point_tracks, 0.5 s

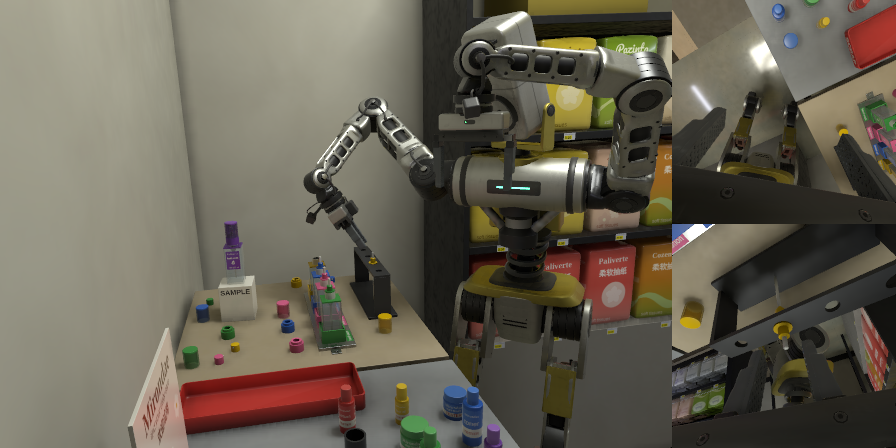R 70 50 1392, 58 80 14, 10 -25 96, 36. L 244 -75 900, 5 97 24, -86 -8 51, 110. Base. Camera 1395, -5 -97 -24
0: (335.3, 206.2, 1.375)
1: (359.9, 244.2, 1.365)
2: (361.0, 238.4, 1.419)
10: (472.8, 112.1, 0.871)
11: (436.7, 179.3, 0.933)
12: (509.2, 182.4, 0.867)
base: (0.000, 0.000, 0.000)

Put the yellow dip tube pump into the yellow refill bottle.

0: (345.1, 219.9, 1.381)
1: (369.6, 257.8, 1.372)
2: (370.4, 251.6, 1.426)
